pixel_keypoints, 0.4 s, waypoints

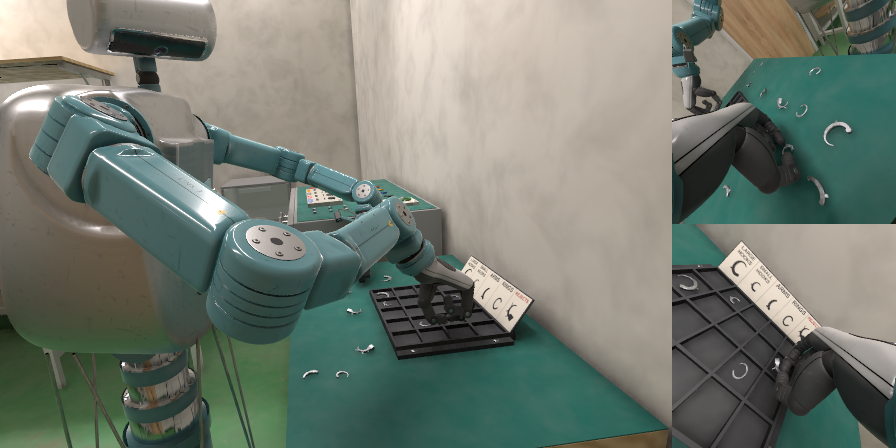R 194 175 687, 7 97 24, 99 -10 12, 0, tips 18 38 106, 20 53 107, 7 44 65. L 70 142 1003, 8 97 23, 14 -24 96, 7, tips 18 -31 106, 18 -63 107, 6 -43 74. Base. Camera 372, -8 -97 -23

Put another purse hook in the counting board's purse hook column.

R621558496614657495629655495t500502499i500497498m500500500 L523515501527580504526588497t499500500i501501501m500500500 B500500500
